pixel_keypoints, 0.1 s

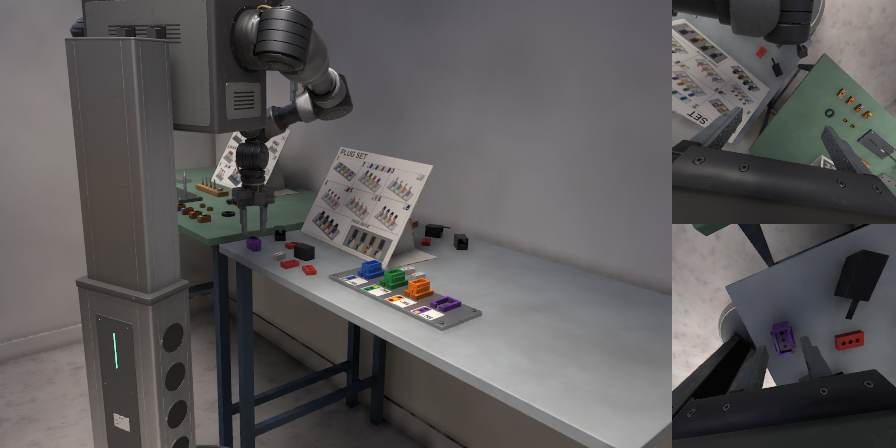R -234 14 1630, -2 96 26, 85 -12 52, 46. L -179 -378 1696, -2 97 26, -89 -14 44, 110. Base. Camera 503, 2 -97 -26

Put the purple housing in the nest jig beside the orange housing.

R417446500 L439246500 B500500500
